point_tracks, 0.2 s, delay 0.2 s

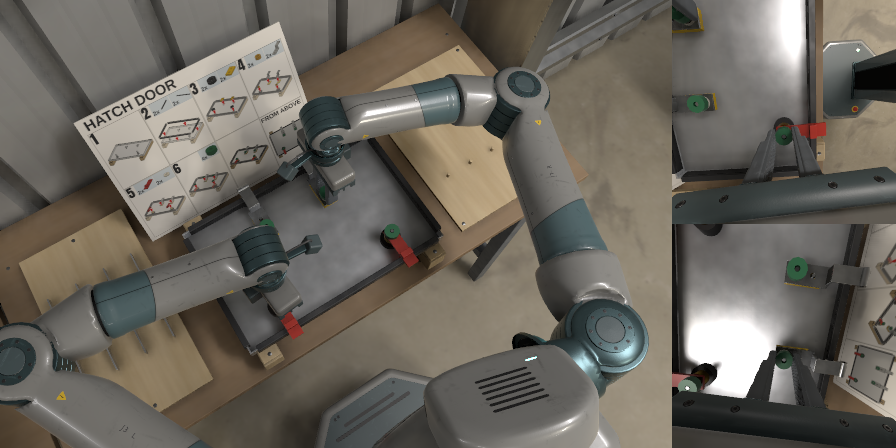R -19 -66 1205, 0 37 93, -52 -79 32, 27. L -111 141 1106, 0 37 93, 60 74 -30, 27. Base. Camera 1169, 0 -37 -93
0: (324.9, 162.5, 1.094)
1: (331.8, 199.2, 1.198)
2: (319.8, 181.2, 1.213)
10: (268.6, 280.8, 0.994)
11: (282.5, 309.0, 1.099)
12: (268.0, 289.3, 1.113)
base: (0.000, 0.000, 0.000)

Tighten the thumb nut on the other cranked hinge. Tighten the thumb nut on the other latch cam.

0: (324.5, 162.1, 1.093)
1: (333.3, 201.6, 1.194)
2: (317.7, 178.3, 1.214)
10: (268.6, 280.5, 0.992)
11: (284.8, 311.7, 1.095)
12: (265.9, 286.2, 1.113)
